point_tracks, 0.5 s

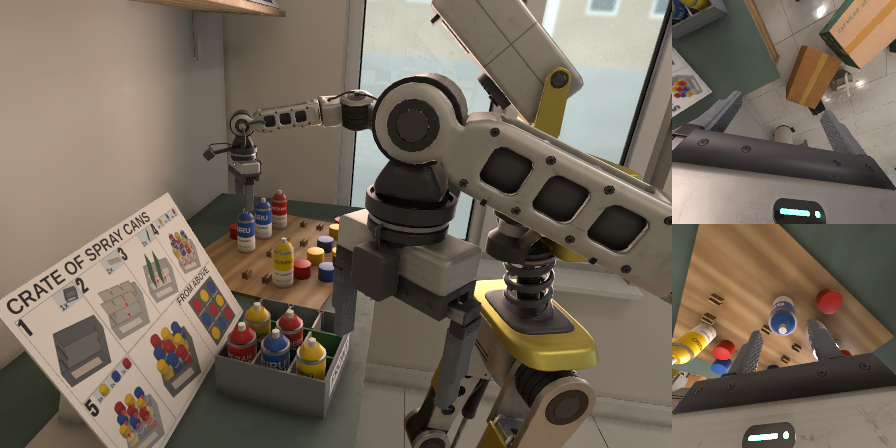R -245 -58 1189, -6 92 38, -50 -36 79, 63. L 49 116 402, -6 92 38, 68 32 -66, 110. Base. Camera 566, 6 -92 -38
0: (242.3, 157.2, 1.144)
1: (248.6, 206.3, 1.156)
2: (238.3, 196.5, 1.222)
10: (405.6, 229.7, 0.356)
11: (451.2, 392.8, 0.359)
12: (340.4, 318.6, 0.445)
base: (0.000, 0.000, 0.000)

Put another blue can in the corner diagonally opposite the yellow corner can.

0: (244.2, 176.1, 1.162)
1: (250.5, 224.3, 1.175)
2: (240.2, 213.6, 1.240)
10: (405.2, 229.8, 0.356)
11: (450.8, 392.7, 0.359)
12: (340.1, 318.6, 0.445)
